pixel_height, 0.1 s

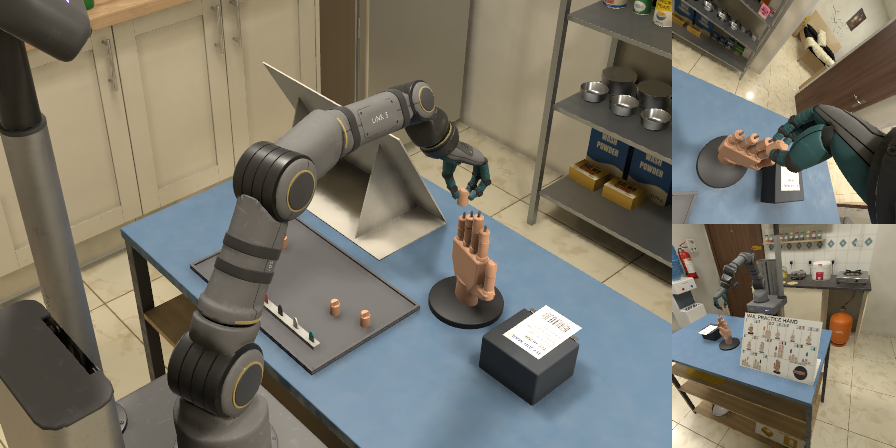R 209 849 1235, -1 100 0, 98 1 20, 10, tips 13 29 103, 20 51 105, 5 53 105. Base. Camera 1111, 0 59 80, 100 0 0

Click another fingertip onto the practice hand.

R485201253500514499490t502520491i498489496m500490496 B500500500
